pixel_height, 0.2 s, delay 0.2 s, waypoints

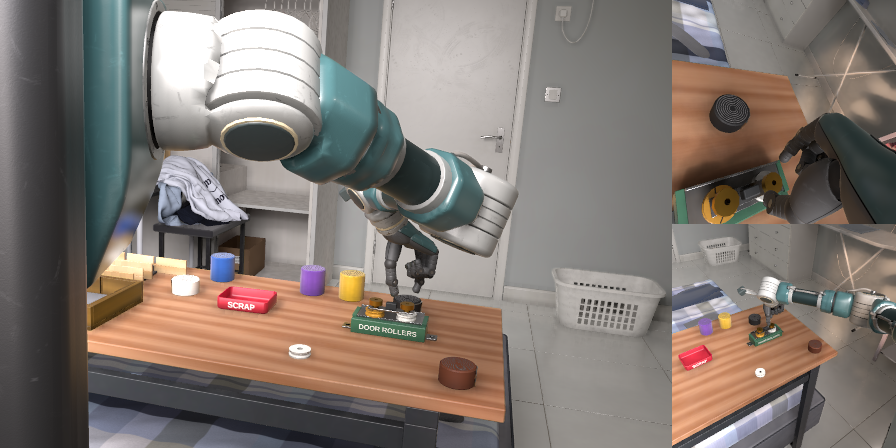R 152 342 1126, 0 100 0, 85 0 52, 21, tips 15 21 124, 15 72 126, 6 43 75, -10 40 67, -21 39 60. Camera 432, 1 20 98, 100 -6 0

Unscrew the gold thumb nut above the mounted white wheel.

R407302063500500501499t500500500i500500500m500500500r500501499l500500500
